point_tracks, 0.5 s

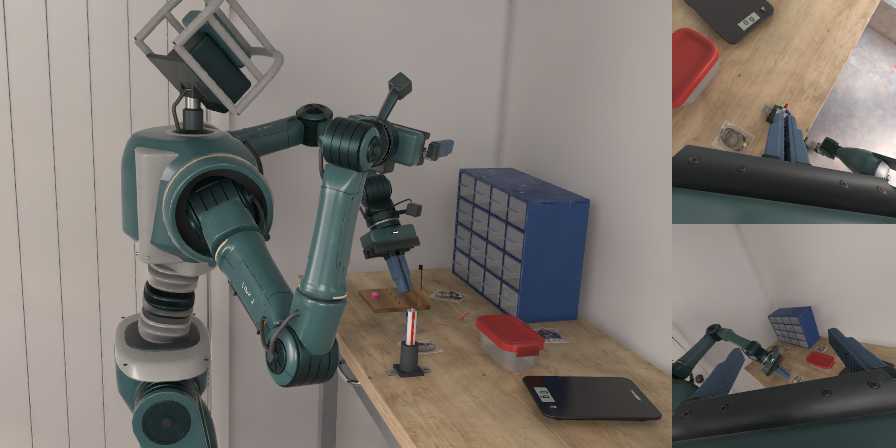R 112 -132 1232, 45 -14 88, 87 29 -40, 110. L 137 125 1630, 29 93 -22, -82 13 -56, 4. Base. Camera 1576, 3 -97 -25
0: (377.4, 139.8, 1.126)
1: (371.2, 125.5, 1.258)
2: (449.2, 146.8, 1.206)
10: (385.3, 229.4, 1.656)
11: (399.0, 286.4, 1.623)
12: (408.1, 284.4, 1.636)
base: (0.000, 0.000, 0.000)

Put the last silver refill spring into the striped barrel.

10: (388.7, 237.2, 1.666)
11: (404.7, 292.2, 1.623)
12: (412.5, 290.8, 1.635)
